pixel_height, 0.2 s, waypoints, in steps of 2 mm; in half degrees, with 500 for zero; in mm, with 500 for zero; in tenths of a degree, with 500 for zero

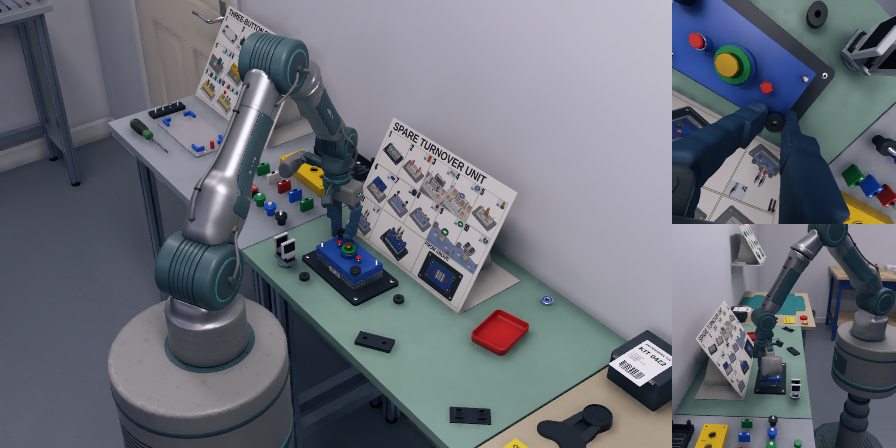R -23 1292 1778, 0 100 0, -80 0 60, 22. Base. Camera 2218, -1 58 81, 100 2 0

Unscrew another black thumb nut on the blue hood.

R337231463499440500478 B499499500
